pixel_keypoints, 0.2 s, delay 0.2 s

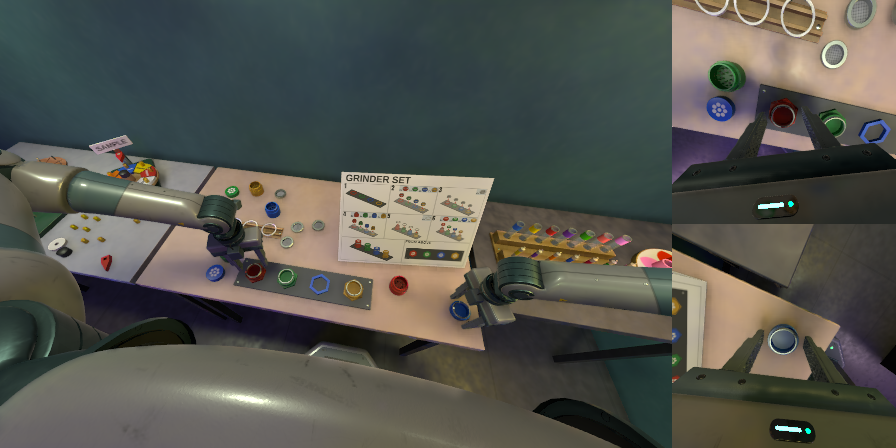R 373 257 666, 0 57 82, 9 81 -57, 74. L -265 127 712, 0 57 82, 98 -16 11, 66. Base. Head 10 55. Camera 1517, 0 -57 -82

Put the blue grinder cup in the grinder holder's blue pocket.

R644609504618610493628645516 L411483562 B500500500
